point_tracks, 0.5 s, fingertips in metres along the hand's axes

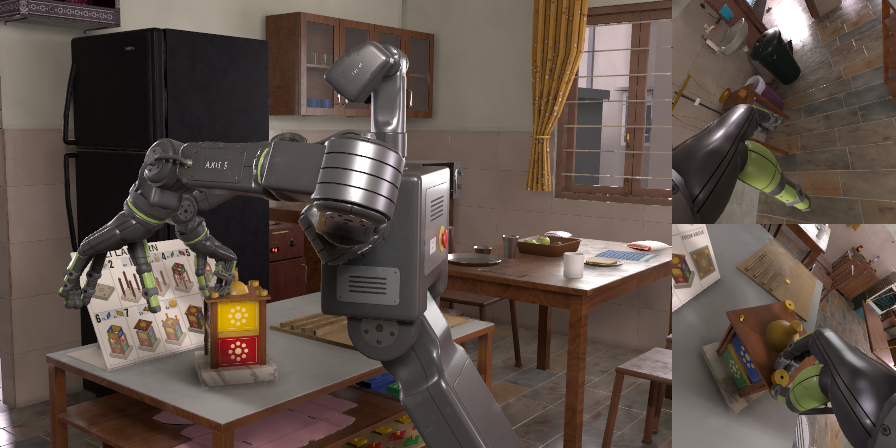R -273 150 1719, -1 99 13, 68 -9 73, 16, tips 14 31 124, 24 62 125, 6 63 125, -10 43 56, -22 42 51. L -310 110 1098, -1 99 13, 95 5 -31, 96, tips 15 12 123, 21 -106 124, 4 -106 125, -13 -107 122, -28 -104 102. Base. Camera 574, 1 -99 -12
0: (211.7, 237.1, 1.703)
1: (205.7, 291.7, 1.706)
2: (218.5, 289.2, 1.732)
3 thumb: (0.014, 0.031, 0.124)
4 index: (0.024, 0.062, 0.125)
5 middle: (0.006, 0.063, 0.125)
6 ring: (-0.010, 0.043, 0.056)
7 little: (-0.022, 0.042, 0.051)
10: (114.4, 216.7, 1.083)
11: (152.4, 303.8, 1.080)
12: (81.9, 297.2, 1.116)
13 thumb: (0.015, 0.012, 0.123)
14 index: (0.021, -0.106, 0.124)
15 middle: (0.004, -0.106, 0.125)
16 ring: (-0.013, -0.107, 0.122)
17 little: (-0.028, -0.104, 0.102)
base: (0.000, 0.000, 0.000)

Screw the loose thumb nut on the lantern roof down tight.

0: (211.8, 237.1, 1.703)
1: (206.7, 292.1, 1.701)
2: (217.9, 288.8, 1.736)
3 thumb: (0.014, 0.028, 0.124)
4 index: (0.024, 0.065, 0.125)
5 middle: (0.006, 0.066, 0.125)
6 ring: (-0.011, 0.042, 0.056)
7 little: (-0.021, 0.041, 0.051)
10: (114.5, 216.7, 1.082)
11: (152.4, 304.0, 1.080)
12: (81.9, 297.3, 1.115)
